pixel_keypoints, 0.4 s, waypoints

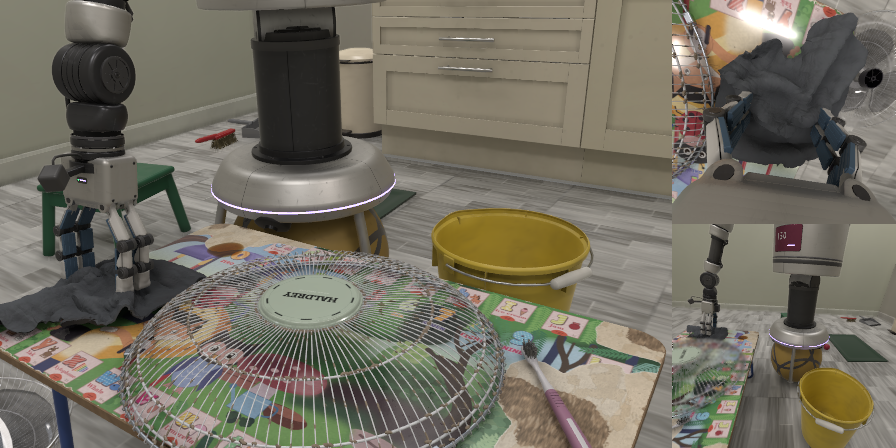R -305 66 816, -4 97 25, -87 -16 47, 92. Camera 727, -4 -92 -38

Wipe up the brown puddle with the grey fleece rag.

R268448505295592508248570496
